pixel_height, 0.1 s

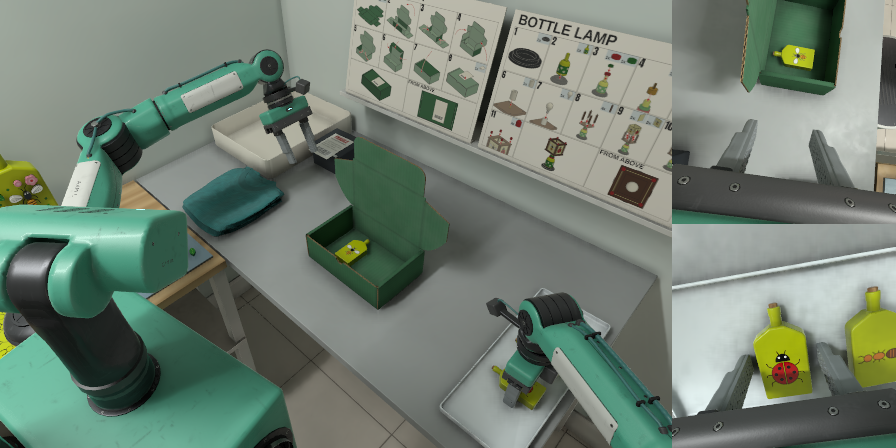R 297 821 438, 0 100 1, 70 -1 72, 68. L -114 629 944, 32 88 -35, -73 0 -68, 56. Base. Camera 837, -4 67 74, 100 5 0

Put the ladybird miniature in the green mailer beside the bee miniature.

R520385015500500500466 L301152210 B500500500
